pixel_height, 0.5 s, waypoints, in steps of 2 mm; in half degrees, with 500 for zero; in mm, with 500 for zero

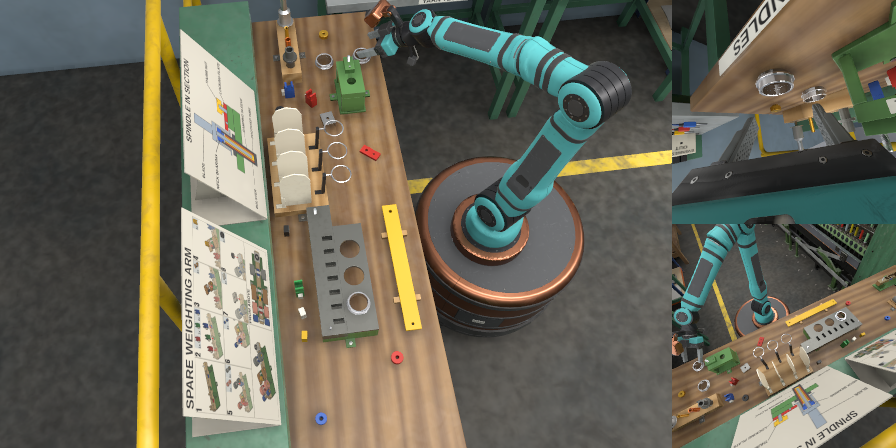R 101 1336 1299, -73 61 32, -40 0 -92, 76. Camera 2227, 0 89 45, 100 0 0

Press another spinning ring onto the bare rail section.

R362047435501499500500
